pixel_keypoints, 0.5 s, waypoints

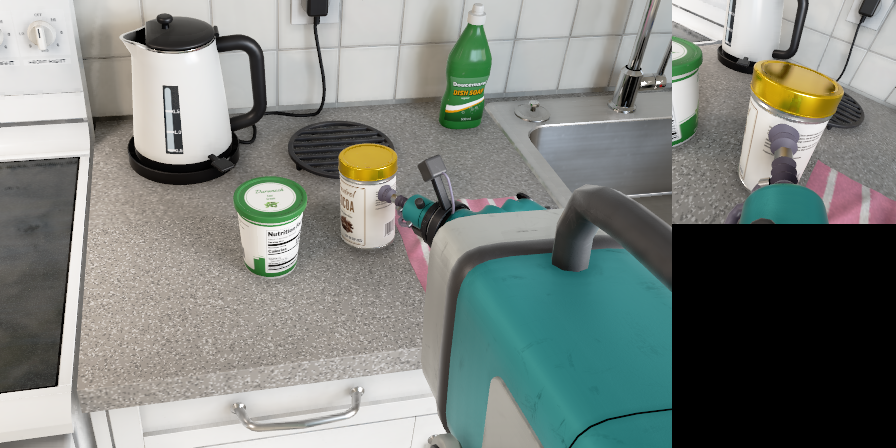R 66 -43 1043, -65 -40 65, 67 -71 23, 0. Camera 685, 5 -80 -60

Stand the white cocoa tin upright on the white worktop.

R608524508539466500550451499
